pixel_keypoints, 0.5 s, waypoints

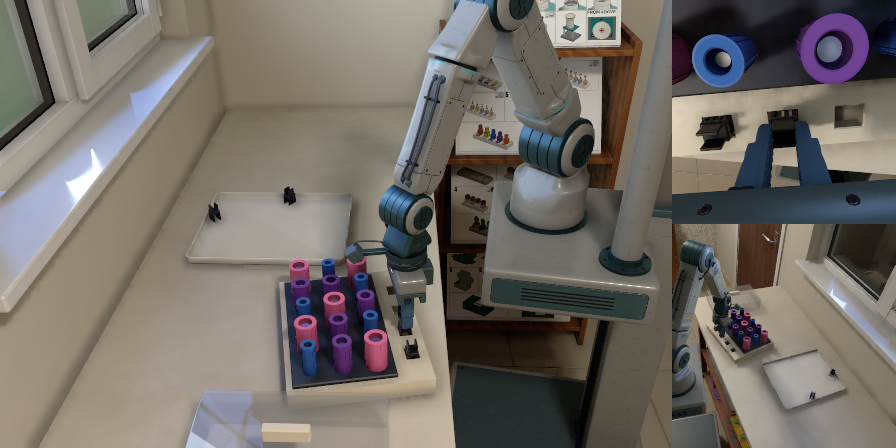R 124 165 1185, 5 84 53, -11 -53 84, 17. Base. Camera 841, -5 -85 -53

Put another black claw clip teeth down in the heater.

R568559502571656496565626508 B500500500
